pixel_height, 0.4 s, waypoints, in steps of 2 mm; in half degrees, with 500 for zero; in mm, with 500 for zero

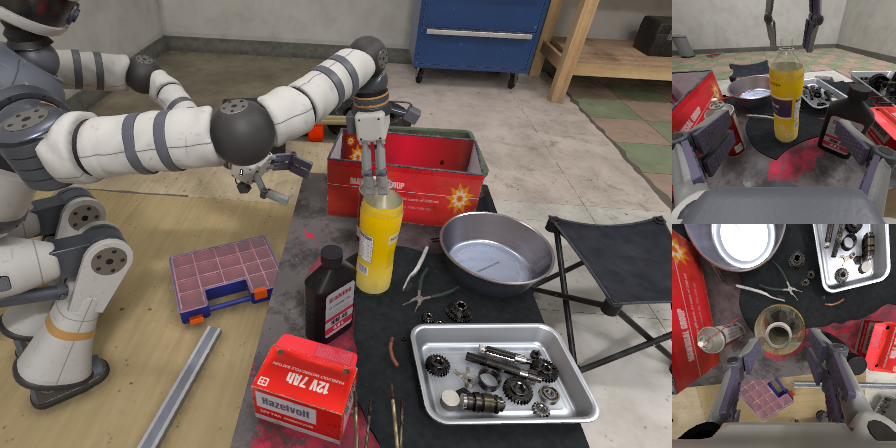R 98 449 742, 17 98 -3, -20 0 -98, 59. L -63 518 811, 92 26 -30, -32 0 -95, 120. Camera 955, 2 61 79, 100 -3 0

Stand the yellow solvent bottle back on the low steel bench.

R377174255500500500501 L299185219
